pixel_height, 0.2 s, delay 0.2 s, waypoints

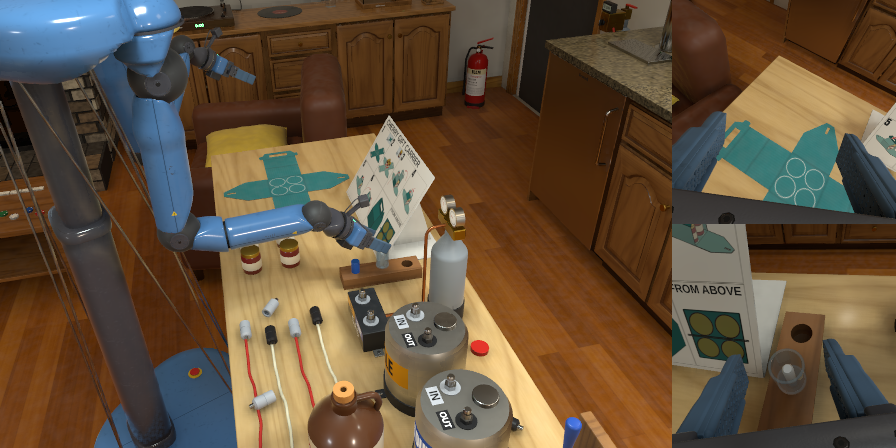R 67 921 1283, 68 63 38, 49 0 -87, 65. L -331 657 1855, 65 57 50, 60 1 -80, 94. Base. Camera 1051, -3 56 83, 100 5 0

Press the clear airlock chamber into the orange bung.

R380251090500500500497 L242074394499500500500 B500500500
